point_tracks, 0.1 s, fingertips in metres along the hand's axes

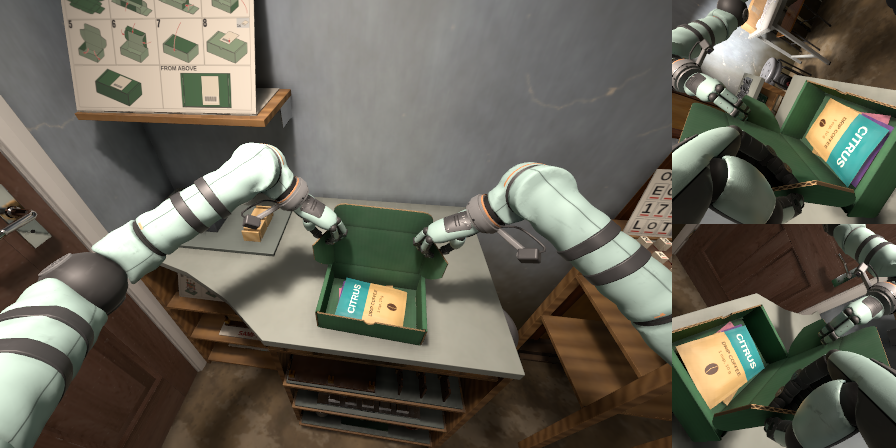R 191 57 540, 4 55 83, -100 -5 8, 3, tips 12 32 102, 17 44 102, 4 52 104. L -20 32 574, 10 55 83, -96 -18 23, 3, tips 12 -32 102, 17 -44 101, 3 -52 103. Base. Head 8 34. Camera 1368, -2 -75 -66
0: (452.0, 217.1, 0.440)
1: (438.9, 252.3, 0.539)
2: (426.8, 251.6, 0.541)
3 thumb: (0.012, 0.032, 0.102)
4 index: (0.017, 0.044, 0.102)
5 middle: (0.004, 0.052, 0.104)
10: (316.6, 202.8, 0.474)
11: (320.2, 237.1, 0.576)
12: (330.7, 239.3, 0.571)
13 thumb: (0.012, -0.032, 0.102)
14 index: (0.017, -0.044, 0.101)
15 middle: (0.003, -0.052, 0.103)
base: (0.000, 0.000, 0.000)
head: (0.138, 0.590)

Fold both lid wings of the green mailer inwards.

0: (444.4, 217.5, 0.440)
1: (433.3, 253.0, 0.539)
2: (422.7, 251.8, 0.541)
3 thumb: (0.014, 0.046, 0.097)
4 index: (0.017, 0.041, 0.101)
5 middle: (0.004, 0.048, 0.103)
10: (322.7, 204.3, 0.471)
11: (324.6, 238.7, 0.573)
12: (334.0, 240.1, 0.569)
13 thumb: (0.014, -0.044, 0.097)
14 index: (0.017, -0.041, 0.100)
15 middle: (0.004, -0.048, 0.102)
